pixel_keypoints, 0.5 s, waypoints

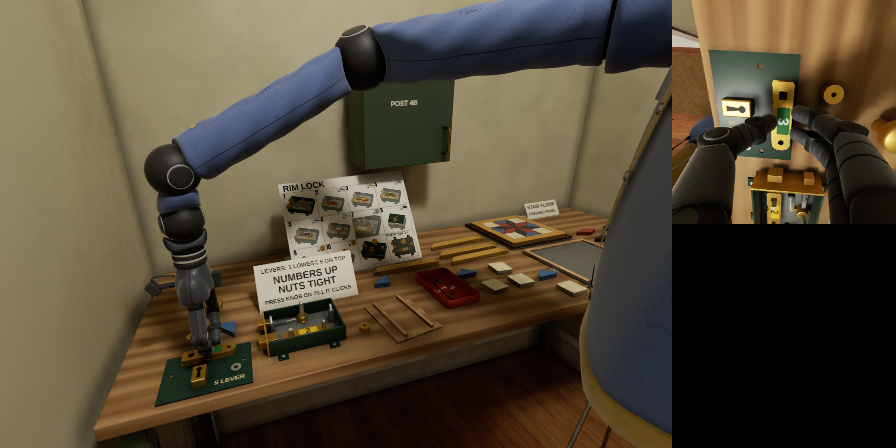R -266 245 689, 7 95 29, -27 -26 93, 17, tips 0 -20 177, 15 18 178, -15 19 178. Base. Camera 484, -5 -94 -34

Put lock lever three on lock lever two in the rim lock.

R362599500372683504372670496t500501500i500501500m500500500 B500500500
